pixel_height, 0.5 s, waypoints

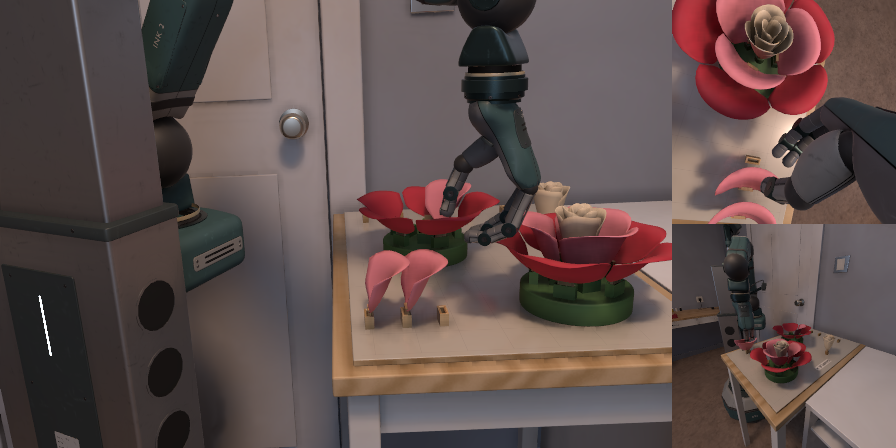R 135 190 669, -54 80 28, 71 60 -36, 24, tips 15 27 124, 21 66 126, 4 66 125. Base. Camera 329, -1 27 96, 100 5 0

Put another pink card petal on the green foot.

R455257104500504500501i500500499m500500499
